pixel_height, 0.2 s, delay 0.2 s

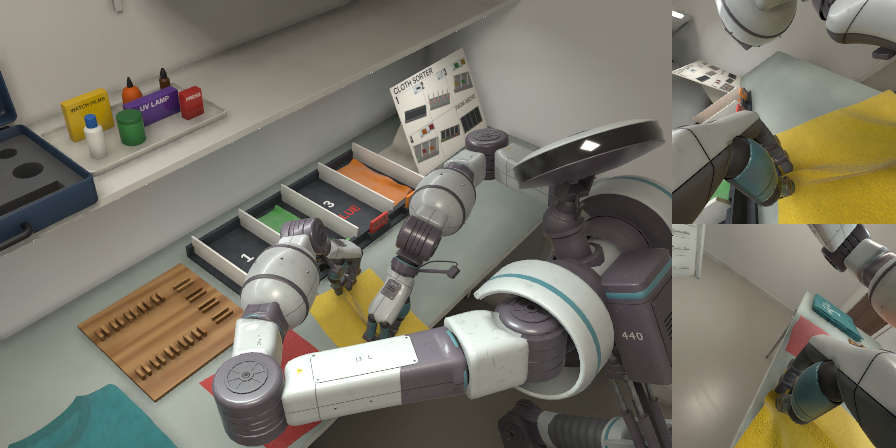R 142 1111 951, -1 100 -1, -67 -1 -74, 0, tips 22 51 152, 30 69 155, 6 69 155. L 46 1110 1126, 1 100 1, -66 2 -75, 7, tips 21 -40 154, 30 -68 155, 5 -68 154. Base. Camera 1131, 1 63 78, 100 -2 0

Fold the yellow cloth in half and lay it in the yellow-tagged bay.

R385339017500500500501t500502499i499494498m500495498 L343284021500500500493t501488500i500507499m500508500 B500500500
